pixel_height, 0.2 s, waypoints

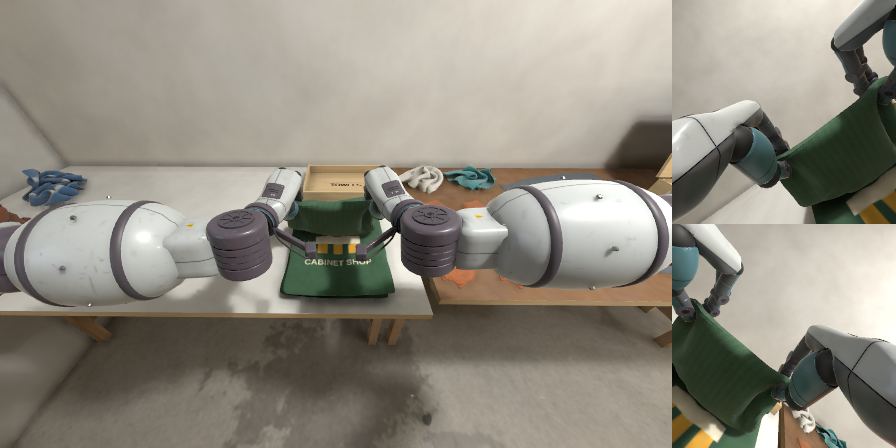R 93 324 477, 0 73 69, -21 -67 71, 2, tips 26 40 154, 30 64 155, 3 60 155. L -102 328 476, 1 73 68, -11 68 -73, 4, tips 17 -40 153, 29 -62 155, 10 -66 157. Base. Head 0 40. Camera 512, 0 64 77, 100 0 0

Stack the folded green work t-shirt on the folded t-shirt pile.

R373208175503500500498t500538484i498473487m503488494 L294210171504500500496t509463486i499523489m497516491
